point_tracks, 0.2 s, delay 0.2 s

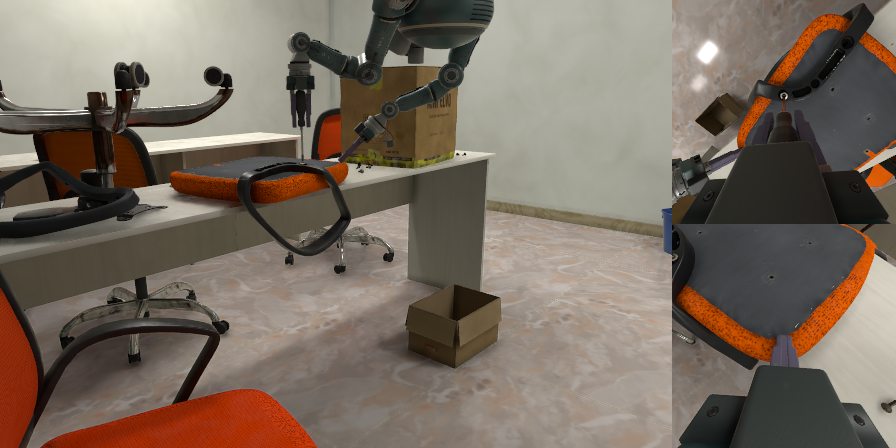R 20 -221 1812, -70 70 17, -2 -26 97, 0. L -104 -302 1592, 1 97 25, -99 6 -15, 30. Camera 1075, -1 -97 -25
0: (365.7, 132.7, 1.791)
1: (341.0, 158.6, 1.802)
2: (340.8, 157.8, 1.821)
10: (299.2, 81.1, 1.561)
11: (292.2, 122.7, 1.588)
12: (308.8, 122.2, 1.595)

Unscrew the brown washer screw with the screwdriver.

0: (365.4, 135.5, 1.793)
1: (341.2, 161.8, 1.805)
2: (341.0, 161.0, 1.824)
10: (299.3, 80.9, 1.560)
11: (298.5, 122.1, 1.598)
12: (302.7, 122.4, 1.583)
